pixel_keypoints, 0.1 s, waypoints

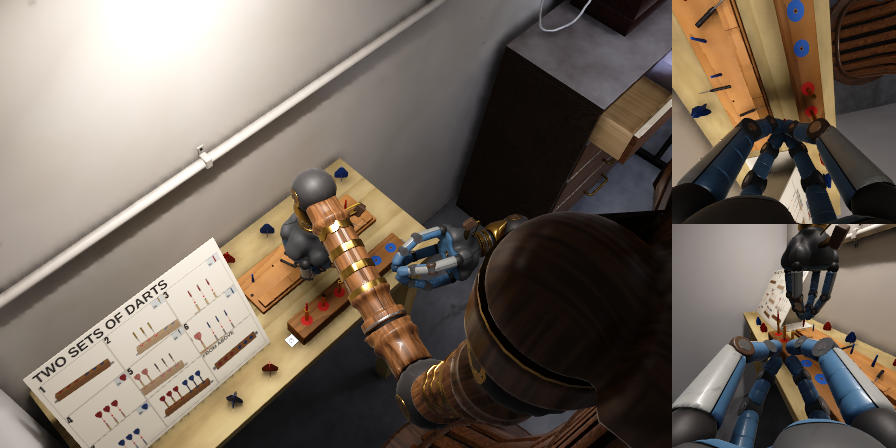R 145 97 1516, -94 28 -20, -25 -18 95, 15, tips 0 -17 179, 17 0 179, 0 17 179, -17 0 179. L -51 92 1495, -4 54 84, 97 23 -11, 0, tips 0 9 178, 10 0 178, 0 -10 179, -8 1 178. Base. Camera 1431, 3 -54 -84

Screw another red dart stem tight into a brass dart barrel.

R614543499567568498562562502i500500500m500500500r500500500 L478522496483566497471564495t500491495i485499491m500516490r514499491 B500500500
